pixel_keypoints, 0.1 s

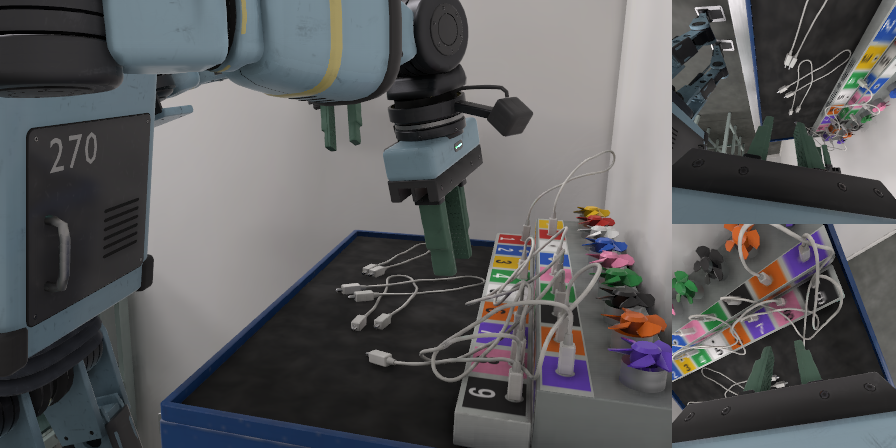R 112 29 619, 21 93 30, -52 37 -77, 30. L 10 -128 959, 5 95 -29, 88 -18 -43, 30. Base. Camera 310, 0 -97 -24

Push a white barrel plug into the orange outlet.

R601401496596552526567579536 L501267500520366500491378500 B500500500
